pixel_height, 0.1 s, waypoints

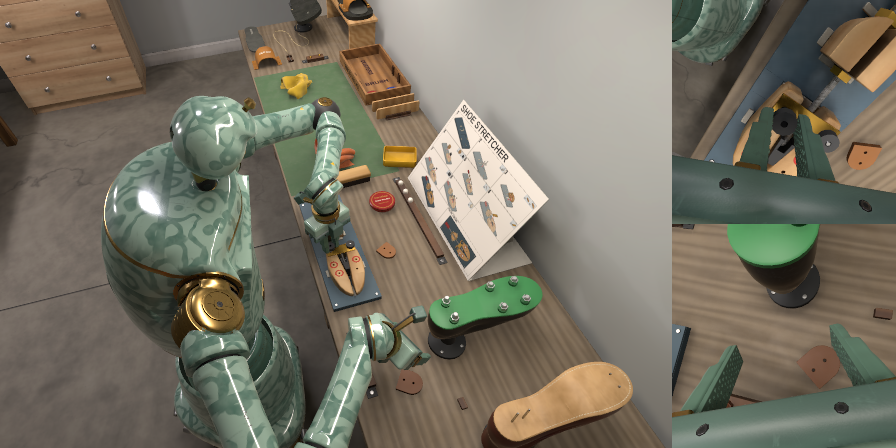R 116 895 441, 45 82 36, 63 0 -78, 84. L -56 936 743, 2 100 0, 78 -2 62, 21. Base. Camera 1015, -3 75 66, 100 4 0

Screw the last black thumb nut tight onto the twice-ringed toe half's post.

L330244080498500499479 B500500500
